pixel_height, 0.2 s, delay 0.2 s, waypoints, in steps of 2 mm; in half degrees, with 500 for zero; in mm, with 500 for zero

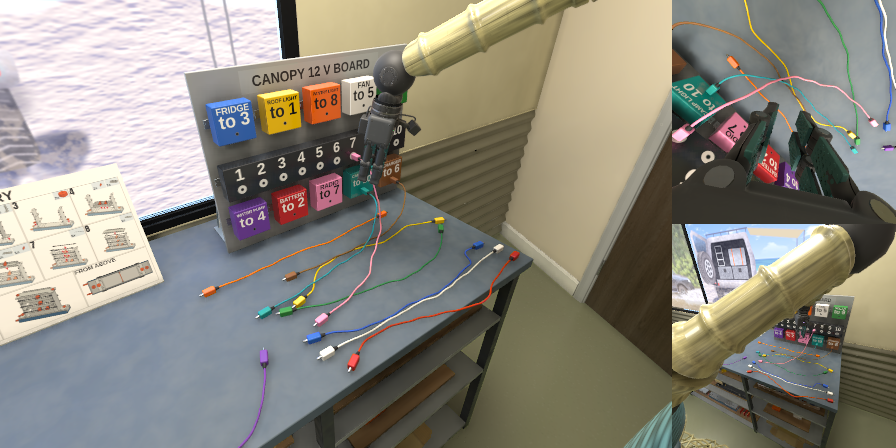R 75 369 787, -17 98 6, -28 1 -96, 26. Camera 1439, -1 55 84, 100 3 0

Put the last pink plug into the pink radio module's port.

R356211510499450499500
